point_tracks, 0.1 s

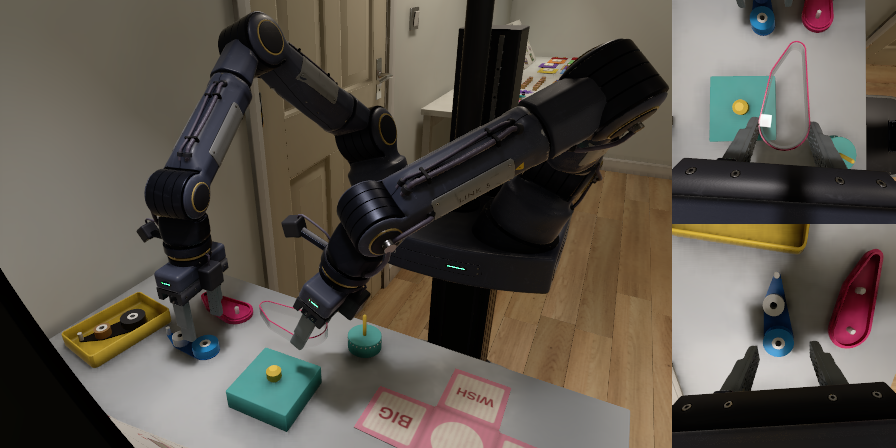R -217 157 773, 3 89 45, 42 -42 80, 58. L -34 151 695, -34 70 62, 54 -40 74, 56. Base. Camera 544, -3 -89 -46
0: (189.5, 256.0, 0.719)
1: (185.7, 334.0, 0.742)
2: (216.6, 305.7, 0.805)
10: (340.4, 273.6, 0.620)
11: (325.9, 312.0, 0.723)
12: (296.1, 340.9, 0.667)
base: (0.000, 0.000, 0.000)

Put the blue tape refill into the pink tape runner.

0: (189.1, 259.7, 0.718)
1: (185.6, 337.7, 0.741)
2: (216.2, 308.9, 0.805)
10: (340.4, 273.7, 0.620)
11: (324.0, 314.0, 0.719)
12: (298.5, 338.8, 0.671)
